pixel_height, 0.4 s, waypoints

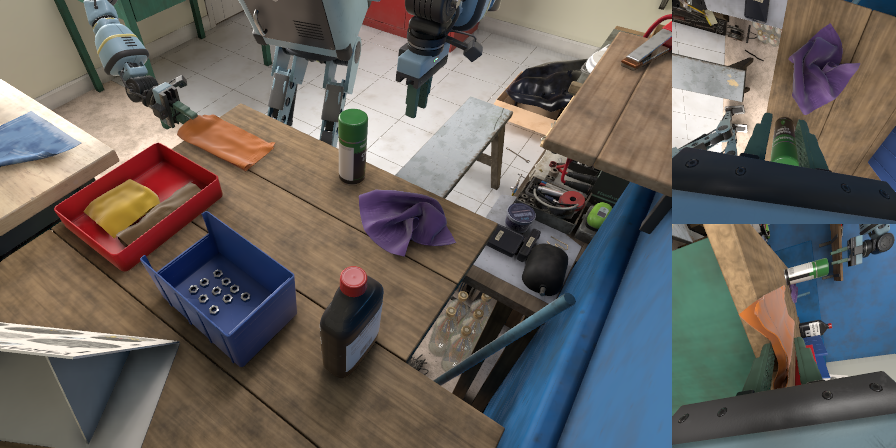R -396 731 1019, 80 10 -59, 8 -99 -7, 27. L 154 516 761, 0 100 0, -60 -1 -80, 31. Base. Camera 750, -1 75 66, 100 1 0

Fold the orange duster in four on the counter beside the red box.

R193121014501499501491 L415105234 B500500500
